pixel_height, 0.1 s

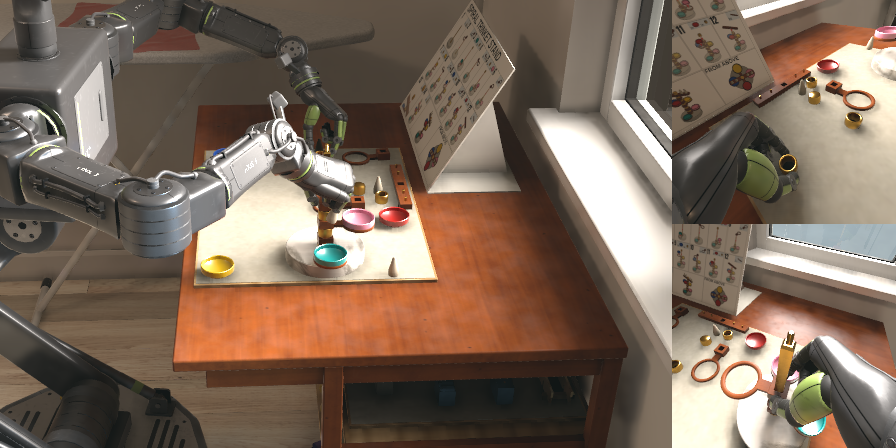R 0 855 1555, -7 88 48, 99 1 13, 11, tips 15 28 124, 15 63 125, 6 45 63, -10 43 56, -22 41 51. L -13 953 1935, -16 88 -45, -94 0 33, 12, tips 15 -27 124, 15 -65 126, 6 -44 74, -10 -40 66, -21 -40 59. Base. Camera 982, 1 50 86, 100 -2 0

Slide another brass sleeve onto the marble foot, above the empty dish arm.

R325200124500500500489t501508498i502492498m500500501r500500500l501500500 L320142063500500500488t501489497i502510496m500500497r500500497l500500498 B500500500
